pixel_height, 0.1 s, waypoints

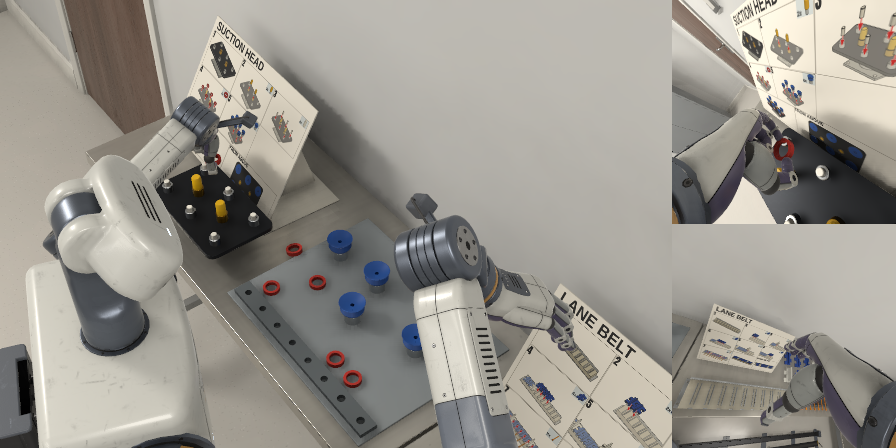R 180 926 737, 0 100 0, 96 0 28, 96, tips 15 -12 123, 21 106 124, 4 106 125, -13 107 122, -28 104 102. L -297 1326 1534, 0 100 -1, 14 -1 -99, 17, tips 17 -25 106, 17 -68 108, 6 -45 63, -10 -42 56, -22 -42 51. Base. Camera 1445, -2 70 71, 100 3 0

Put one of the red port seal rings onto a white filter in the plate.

R508338518t500500500 L203165075501478501485t500494498i501507498m500501500r500500500l501501501 B500500500
